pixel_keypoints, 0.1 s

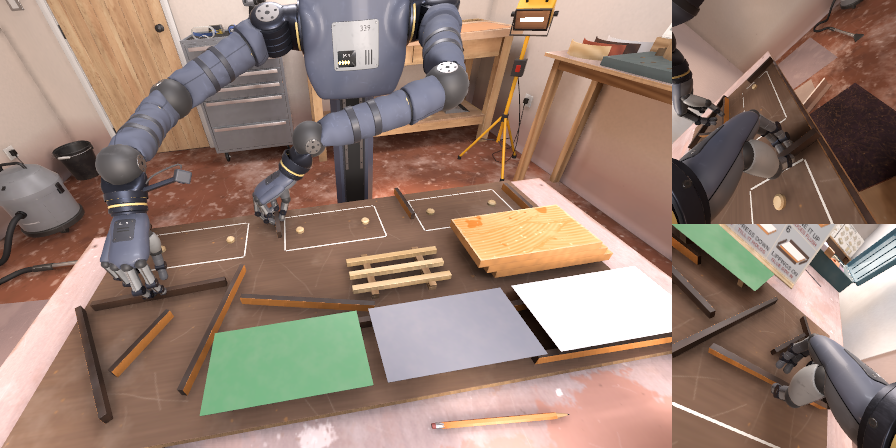R -336 110 581, 7 78 63, 14 61 -78, 23, tips 15 28 125, 24 66 126, 6 65 126, -10 40 66, -22 39 60. L -147 -17 755, 6 78 62, 99 -14 8, 6, tips 15 -36 124, 24 -58 125, 6 -56 125, -10 -43 56, -22 -42 51. Base. Camera 482, -6 -78 -63

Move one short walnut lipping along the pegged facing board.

R293513500327574496320596504t500500500i500500500m500500500r500500499l500500500 L430424500446487500433489499t500502500i500498500m501498500r500500500l500500500 B500500500
